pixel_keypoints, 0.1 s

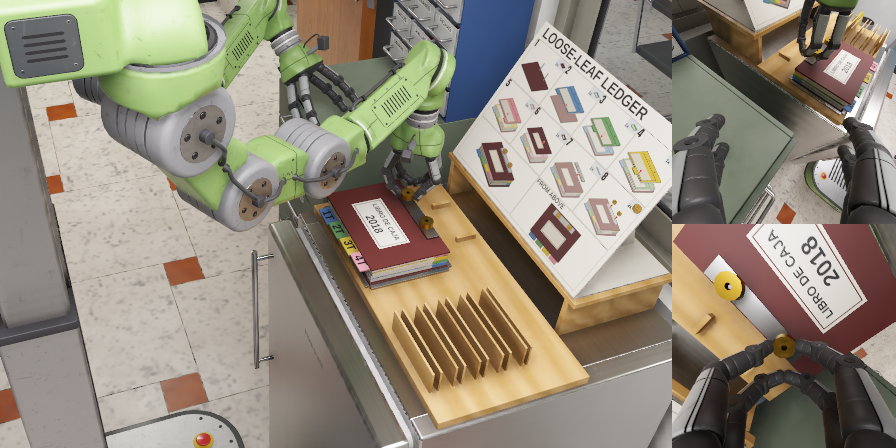R 141 -70 1528, -6 76 65, -95 -24 20, 19, tips 19 -17 146, 18 18 146, -18 5 142, -18 -5 142. L -14 -221 1635, 52 85 12, -53 43 -73, 126, tips 18 74 147, 18 -74 147, -18 -74 147, -18 74 147. Base. Camera 1015, 5 -76 -65

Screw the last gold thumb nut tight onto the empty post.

R585366498582450496572440500t500520491i500469485m500484491r500515492 L461258500472353500511318500 B500500500
